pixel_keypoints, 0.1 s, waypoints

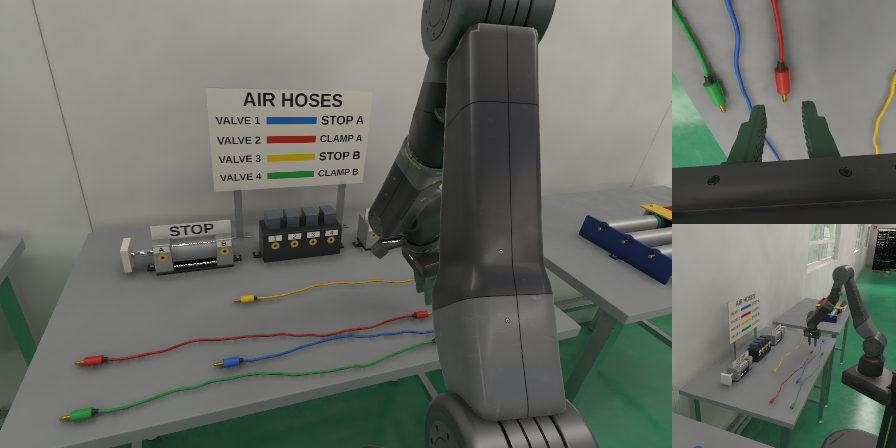R 192 148 821, 18 83 53, -26 -48 84, 31. Base. Camera 1423, 7 -88 -47

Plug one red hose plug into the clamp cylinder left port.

R580562527589635525579613524 B501501500
